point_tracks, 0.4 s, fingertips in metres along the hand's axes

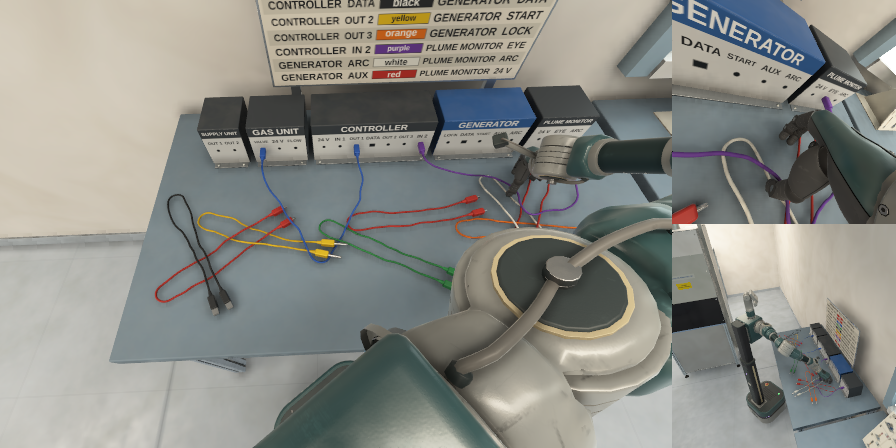R 442 -105 770, 1 49 87, 54 -74 41, 58, tips 14 10 124, 23 83 125, 7 83 125, -10 40 66, -21 39 60. Base. Head -37 60. Camera 1441, 0 -49 -87
0: (541.2, 146.5, 0.665)
1: (508.7, 191.6, 0.754)
2: (518.2, 170.0, 0.786)
3 thumb: (0.014, 0.010, 0.124)
4 index: (0.023, 0.083, 0.125)
5 middle: (0.007, 0.083, 0.125)
6 ring: (-0.010, 0.040, 0.066)
7 little: (-0.021, 0.039, 0.060)
base: (0.000, 0.000, 0.000)
head: (-0.653, 1.052)

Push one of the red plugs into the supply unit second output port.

0: (533.8, 155.5, 0.654)
1: (501.2, 200.2, 0.742)
2: (511.1, 178.1, 0.774)
3 thumb: (0.015, 0.010, 0.124)
6 ring: (-0.010, 0.040, 0.065)
head: (-0.652, 1.051)
